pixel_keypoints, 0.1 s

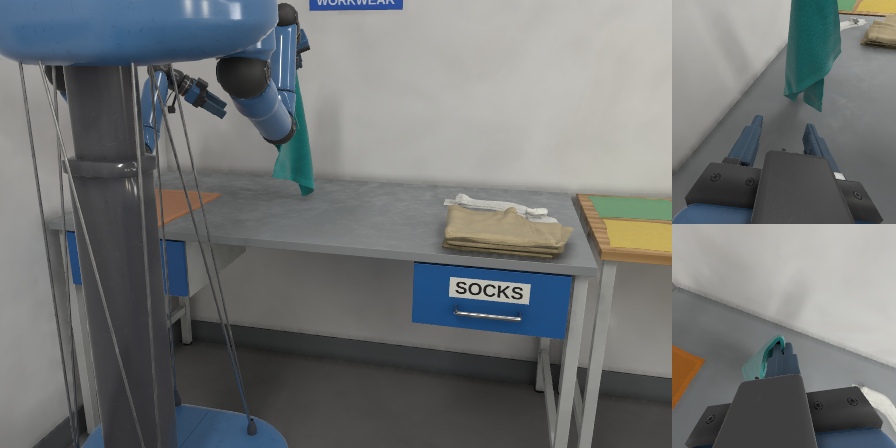R -122 -506 1932, 10 34 93, 93 -38 3, 2. L -371 -371 1988, 77 46 44, 14 55 -83, 59. Base. Camera 1319, 0 -96 -30

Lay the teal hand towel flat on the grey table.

R454224500458260500463259499 L353297500 B500500500
